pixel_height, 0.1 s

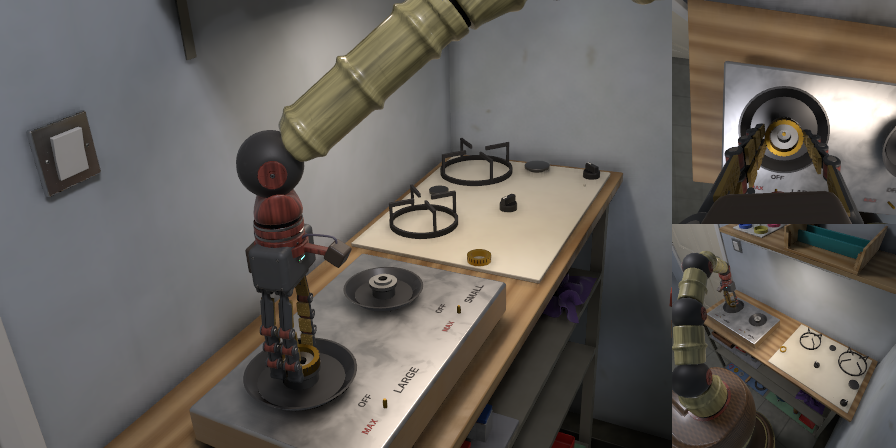R -110 581 814, 0 100 0, 37 0 93, 59. Base. Camera 699, -4 43 90, 100 10 0

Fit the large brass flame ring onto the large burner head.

R296351118500500500513 B500500500
